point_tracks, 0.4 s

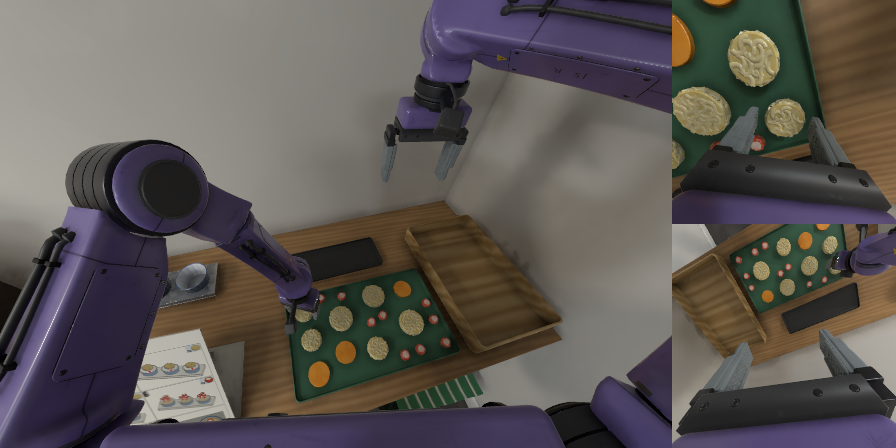R 144 -97 417, 0 65 76, -100 3 -3, 94. L -97 257 670, 0 65 76, -97 -20 17, 70. Base. Head -2 49. Camera 1530, 0 -65 -76
0: (433.9, 102.4, 0.326)
1: (442.5, 170.1, 0.418)
2: (381.8, 171.6, 0.415)
10: (297.6, 292.3, 0.579)
11: (288.7, 305.3, 0.677)
12: (317.0, 313.1, 0.662)
base: (0.000, 0.000, 0.000)
head: (-0.039, 0.860)

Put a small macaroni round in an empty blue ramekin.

0: (433.7, 102.4, 0.326)
1: (442.3, 170.1, 0.418)
2: (381.7, 171.6, 0.415)
10: (297.3, 292.5, 0.580)
11: (291.5, 306.2, 0.677)
12: (313.7, 312.4, 0.665)
